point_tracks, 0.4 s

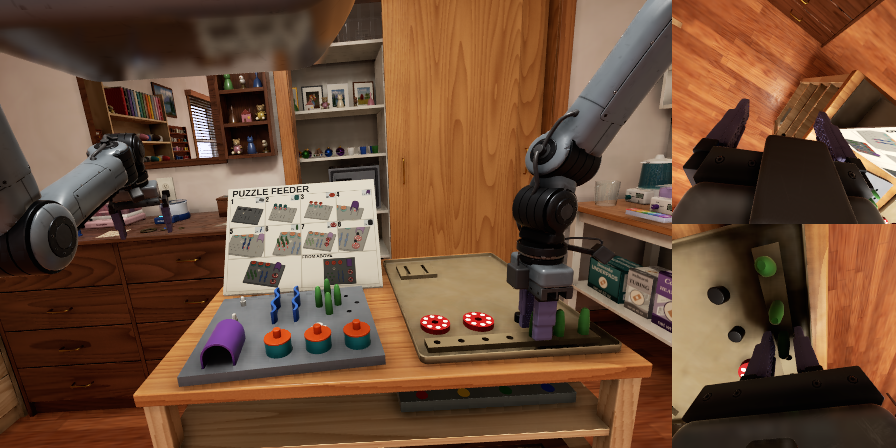R 344 177 560, 7 97 23, -1 23 -97, 28. L -484 14 829, -3 87 49, 92 -16 35, 94. Base. Camera 361, -8 -97 -23
0: (539.0, 259.6, 0.533)
1: (526.2, 318.0, 0.584)
2: (542.8, 333.1, 0.537)
10: (133.0, 185.0, 0.770)
11: (170.3, 225.0, 0.849)
12: (120.0, 232.4, 0.809)
base: (0.000, 0.000, 0.000)

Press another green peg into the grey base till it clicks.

0: (539.1, 259.7, 0.533)
1: (529.4, 321.0, 0.574)
2: (539.1, 329.8, 0.547)
10: (132.9, 185.0, 0.770)
11: (170.2, 224.9, 0.849)
12: (119.9, 232.4, 0.809)
